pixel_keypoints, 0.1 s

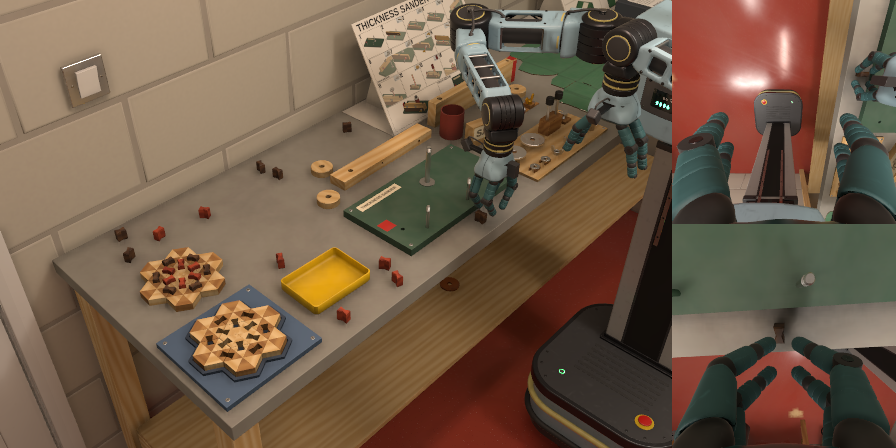R 332 -44 1579, 3 79 61, 75 -42 51, 15, tips 19 -16 131, 19 16 131, -19 16 131, -19 -16 131. L 501 -131 1374, 3 79 61, -70 -42 58, 112, tips 19 66 131, 19 -66 131, -19 -66 131, -19 66 131. Base. Camera 1001, -3 -79 -61

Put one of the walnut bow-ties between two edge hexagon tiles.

R658401501646477500658466502t500500500i500501500m500500499r500500500 L778308500735375500798414500 B500500500
